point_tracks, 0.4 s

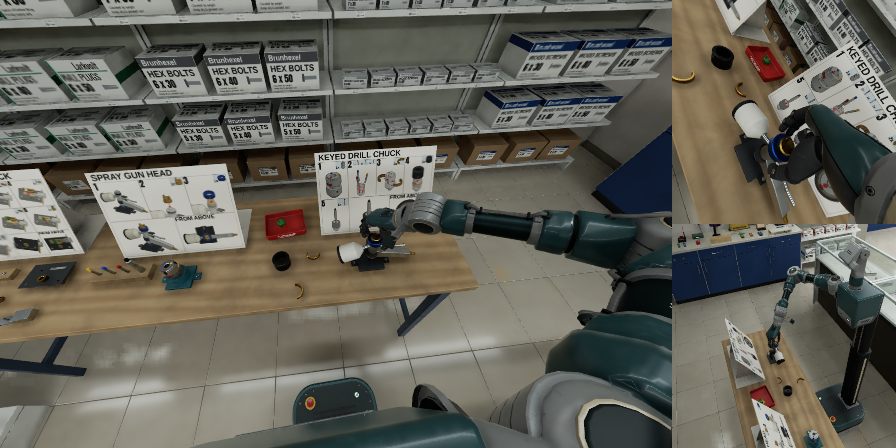R 117 47 675, 1 62 78, -68 -57 46, 55, tips 15 12 124, 24 81 126, 6 82 125, -10 40 65, -21 39 58. Base. Head -8 52. Camera 708, 0 -61 -79
0: (379.7, 212.3, 0.581)
1: (383.5, 246.2, 0.658)
2: (364.7, 231.2, 0.692)
3: (0.015, 0.012, 0.124)
4: (0.024, 0.081, 0.126)
5: (0.006, 0.082, 0.125)
6: (-0.010, 0.040, 0.065)
7: (-0.021, 0.039, 0.058)
base: (0.000, 0.000, 0.000)
head: (-0.140, 0.909)

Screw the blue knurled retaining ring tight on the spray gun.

0: (380.4, 212.0, 0.581)
1: (386.5, 241.6, 0.667)
2: (362.4, 234.5, 0.684)
3: (0.015, 0.012, 0.125)
5: (0.006, 0.081, 0.125)
7: (-0.021, 0.039, 0.060)
